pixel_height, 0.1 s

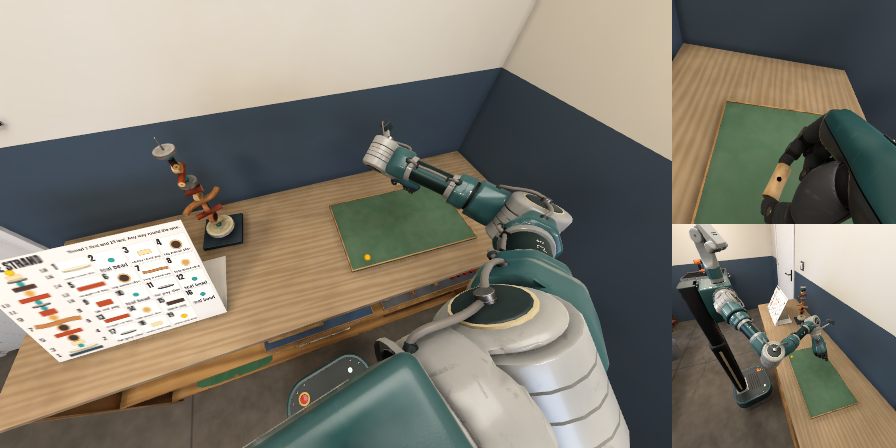R 218 523 533, 2 92 38, 100 -1 -4, 19, tips 15 23 124, 15 70 125, 7 44 68, -10 41 61, -21 40 55. Base. Head -28 55. Camera 688, 0 82 57, 100 0 0

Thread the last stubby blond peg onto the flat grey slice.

R389178188500479500485t500504499i500496499m500500501r500500501l500500500 B500500500
